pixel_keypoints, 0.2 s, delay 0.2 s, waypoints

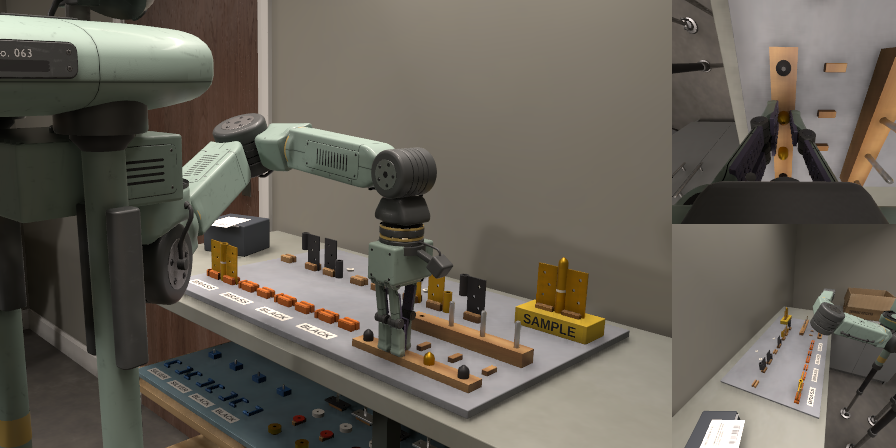R 91 169 1042, -2 98 21, 73 -13 67, 14. Base. Camera 425, 2 -98 -21

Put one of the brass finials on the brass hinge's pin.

R563536497557657501565652492 B501500500
